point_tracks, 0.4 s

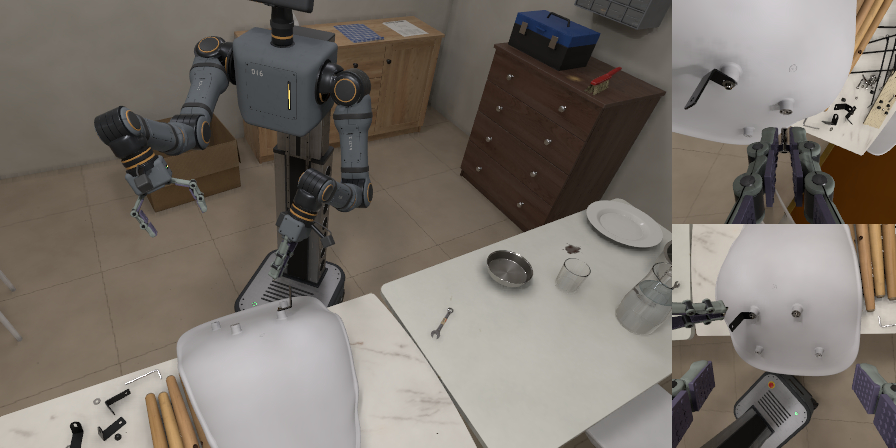R -338 -2 959, 37 81 45, -89 45 -9, 106. L -143 111 1072, -42 87 25, -35 10 -93, 9. Camera 1091, 6 -74 -67
0: (148.5, 174.3, 0.905)
1: (205.8, 208.9, 0.965)
2: (152.5, 235.1, 0.953)
10: (295.8, 225.8, 1.042)
11: (273.3, 270.1, 1.059)
12: (279.0, 267.8, 1.086)

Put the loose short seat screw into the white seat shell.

0: (148.4, 174.0, 0.905)
1: (205.8, 208.6, 0.965)
2: (152.5, 234.8, 0.954)
10: (261.4, 253.4, 1.062)
11: (240.2, 296.4, 1.079)
12: (246.1, 293.8, 1.104)
